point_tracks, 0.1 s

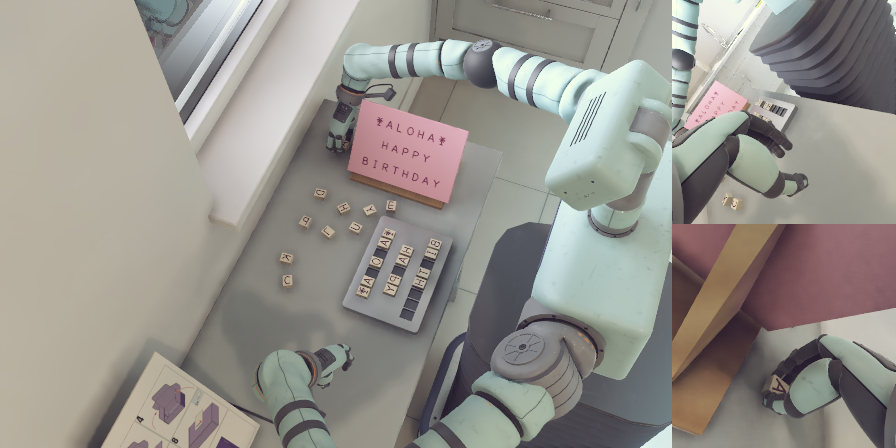R 17 -184 1692, 6 49 87, -59 72 -37, 17, tips 13 23 105, 18 51 106, 3 53 105. L -2 271 1324, 6 49 87, -68 65 -32, 32, tips 13 -17 104, 18 -61 105, 3 -62 105. Base. Camera 1403, -6 -49 -87
0: (339.8, 111.3, 1.588)
1: (347.1, 138.1, 1.699)
2: (337.8, 149.1, 1.686)
3: (0.013, 0.023, 0.105)
4: (0.018, 0.051, 0.106)
5: (0.003, 0.053, 0.105)
10: (329.6, 350.5, 1.220)
11: (323.8, 383.2, 1.316)
12: (343.4, 362.6, 1.333)
13: (0.013, -0.017, 0.104)
14: (0.018, -0.061, 0.105)
15: (0.003, -0.062, 0.105)
base: (0.000, 0.000, 0.000)

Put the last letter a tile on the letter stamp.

0: (339.8, 108.3, 1.578)
1: (345.2, 137.6, 1.687)
2: (339.5, 144.3, 1.678)
3: (0.013, 0.028, 0.104)
4: (0.018, 0.048, 0.105)
5: (0.003, 0.051, 0.105)
10: (329.6, 350.4, 1.220)
11: (323.8, 383.2, 1.316)
12: (343.5, 362.5, 1.333)
